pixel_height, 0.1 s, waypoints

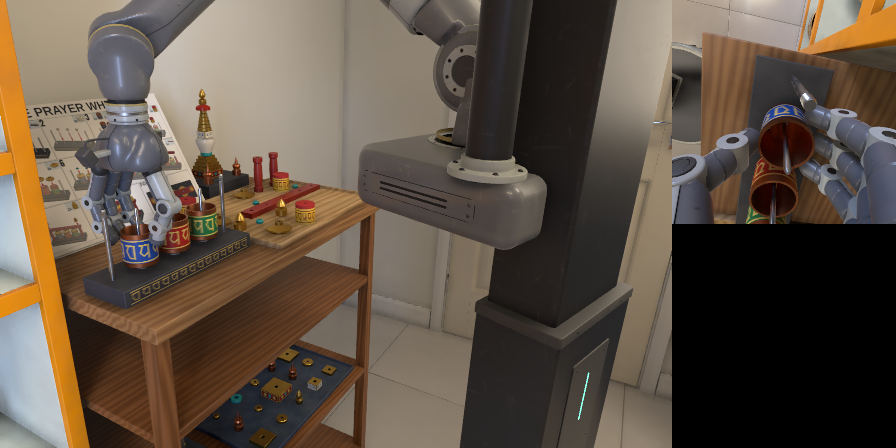R -318 296 781, -2 100 0, -93 -2 37, 50, tips 0 -36 176, 30 29 177, 0 38 179, -30 29 177. Base. Camera 396, 1 34 94, 100 -2 0

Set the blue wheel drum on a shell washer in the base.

R138228101500500500485t500502500i500500500m500496500r500499500 B500500500
